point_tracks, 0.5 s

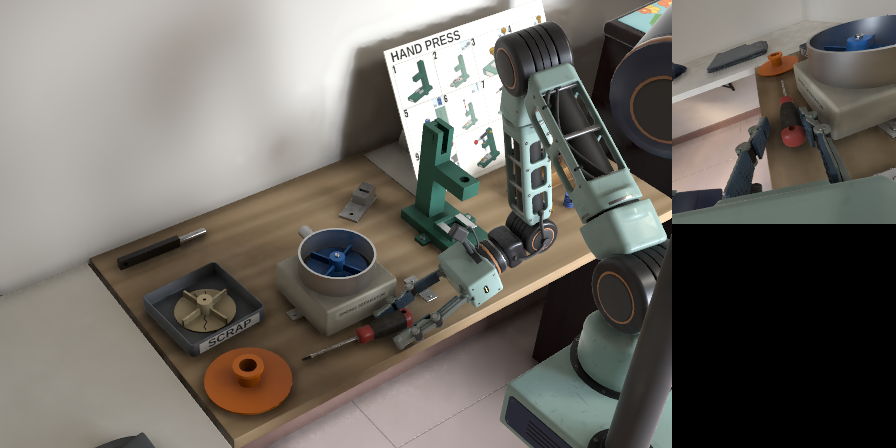R 101 167 1633, -82 57 -9, -46 -56 69, 52. Base. Camera 1949, 3 -78 -63
0: (453.8, 282.1, 1.644)
1: (406.7, 337.3, 1.608)
2: (384.7, 309.8, 1.658)
base: (0.000, 0.000, 0.000)

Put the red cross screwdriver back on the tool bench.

0: (449.7, 275.0, 1.623)
1: (405.0, 335.7, 1.603)
2: (383.7, 307.8, 1.653)
